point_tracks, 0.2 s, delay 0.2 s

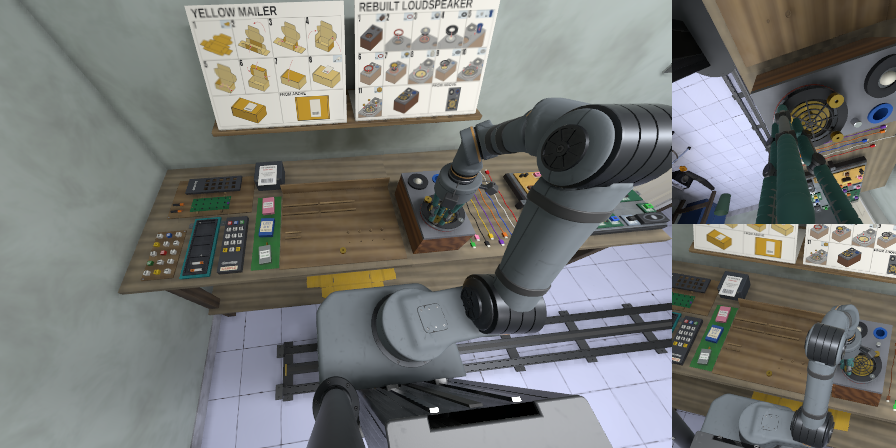R 335 -22 734, 10 51 85, -51 -71 48, 23. Base. Camera 1614, 0 -53 -85
0: (449.7, 193.5, 0.631)
1: (442.1, 221.0, 0.723)
2: (432.5, 211.9, 0.744)
base: (0.000, 0.000, 0.000)

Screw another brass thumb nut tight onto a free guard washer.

0: (450.6, 192.7, 0.626)
1: (441.7, 219.5, 0.721)
2: (434.2, 212.3, 0.737)
